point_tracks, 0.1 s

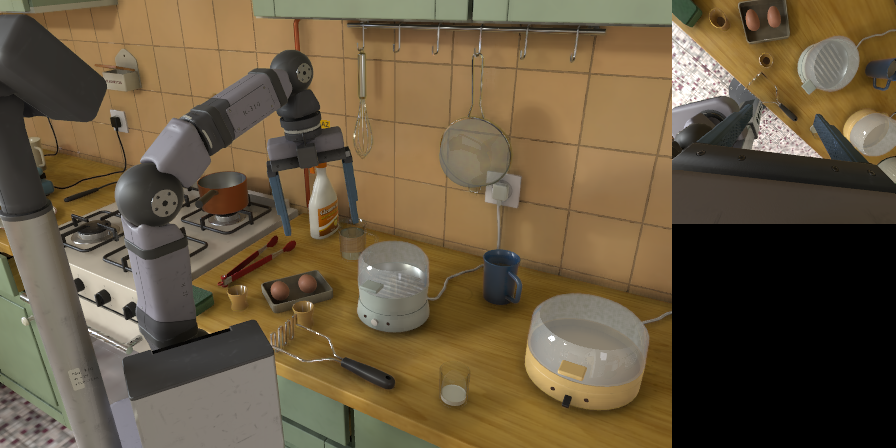R -28 -5 1023, 16 89 43, 98 -18 0, 114. Camera 734, -4 -90 -43
0: (307.8, 159.4, 0.971)
1: (284.1, 227.1, 1.022)
2: (355.6, 213.8, 1.023)

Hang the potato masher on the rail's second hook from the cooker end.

0: (302.1, 172.7, 0.993)
1: (287.5, 235.5, 1.063)
2: (354.2, 226.3, 1.021)
